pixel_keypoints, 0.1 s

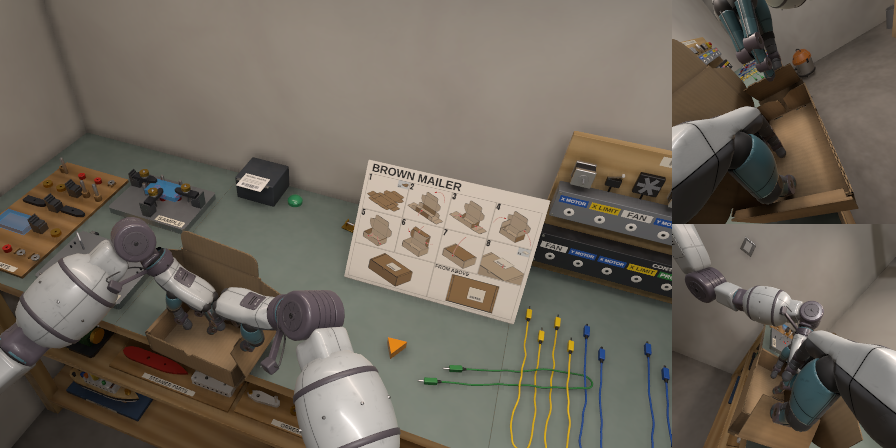R -204 216 1052, -28 56 78, -79 -60 15, 26, tips 21 24 153, 22 87 155, 9 54 93. L -308 228 1197, -2 75 66, -98 -15 14, 19, tips 22 -31 152, 22 -86 154, 9 -54 90. Base. Camera 1009, 3 -74 -68

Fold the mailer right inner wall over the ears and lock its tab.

R422627480428682480407659484t500501501i500501500m500500499 L356604509354652509372659508t500503501i500499501m500500501 B500500500
